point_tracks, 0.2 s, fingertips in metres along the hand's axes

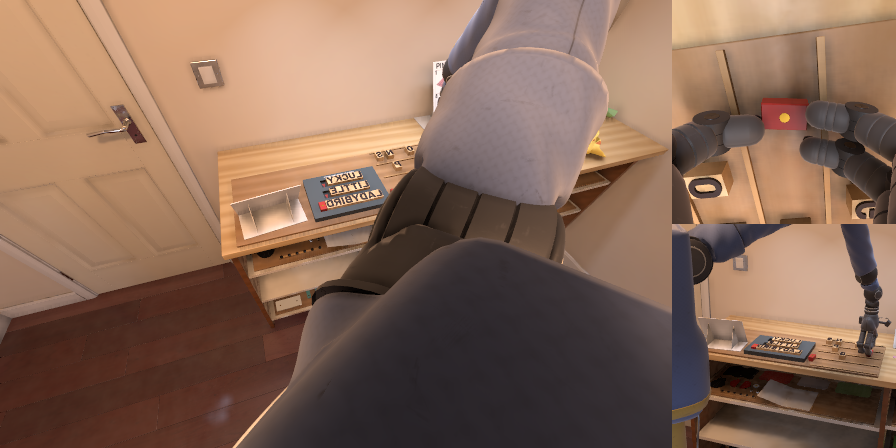R 377 -261 1080, 1 62 79, 10 78 -61, 28, tips 0 -26 158, 15 25 160, -15 24 159. Base. Head -59 51. Camera 708, 0 -63 -78
0: (438.7, 130.9, 0.986)
1: (427.9, 153.7, 1.095)
2: (431.7, 161.4, 1.066)
3 thumb: (0.000, -0.026, 0.158)
4 index: (0.015, 0.025, 0.160)
5 middle: (-0.015, 0.024, 0.159)
base: (0.000, 0.000, 0.000)
head: (-1.026, 0.889)

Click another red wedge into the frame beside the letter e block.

0: (439.4, 129.4, 0.981)
1: (428.6, 152.7, 1.090)
2: (432.2, 159.9, 1.062)
3 thumb: (0.000, -0.025, 0.157)
4 index: (0.015, 0.024, 0.159)
5 middle: (-0.015, 0.023, 0.159)
head: (-1.024, 0.889)
